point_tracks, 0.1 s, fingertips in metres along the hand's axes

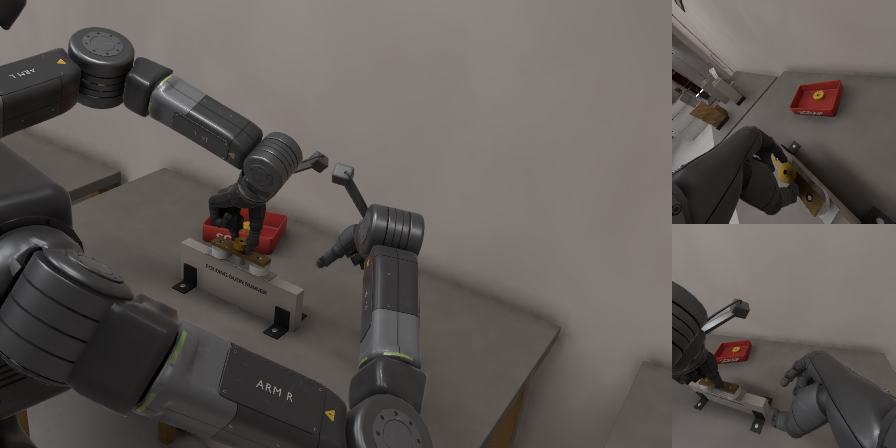R -5 48 1174, -64 43 64, 54 -35 77, 21, tips 15 22 125, 15 72 126, 6 44 74, -10 40 66, -21 39 60. L -162 29 1308, -9 87 48, 59 43 -68, 19, tips 15 -23 124, 15 -70 125, 6 -44 72, -9 -40 62, -21 -38 57. Base. Camera 787, 10 -88 -47
0: (384.0, 220.6, 1.098)
1: (324.5, 259.0, 1.159)
2: (338.6, 249.1, 1.190)
3 thumb: (0.015, 0.022, 0.125)
4 index: (0.015, 0.072, 0.126)
5 middle: (0.006, 0.044, 0.074)
6 ring: (-0.010, 0.040, 0.066)
7 little: (-0.021, 0.039, 0.060)
10: (243.9, 177.1, 1.251)
11: (247.3, 244.8, 1.294)
12: (235.9, 234.7, 1.321)
13 thumb: (0.015, -0.023, 0.124)
14 index: (0.015, -0.070, 0.125)
15 middle: (0.006, -0.044, 0.072)
16 ring: (-0.009, -0.040, 0.062)
17 little: (-0.021, -0.038, 0.057)
base: (0.000, 0.000, 0.000)

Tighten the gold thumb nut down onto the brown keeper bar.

0: (383.9, 220.4, 1.098)
1: (324.5, 258.9, 1.159)
2: (338.6, 249.0, 1.190)
7 little: (-0.022, 0.039, 0.059)
10: (244.3, 177.2, 1.251)
11: (250.4, 242.8, 1.302)
12: (232.4, 237.1, 1.313)
13 thumb: (0.015, -0.026, 0.124)
14 index: (0.015, -0.067, 0.125)
15 middle: (0.006, -0.044, 0.073)
16 ring: (-0.010, -0.040, 0.067)
17 little: (-0.021, -0.039, 0.060)
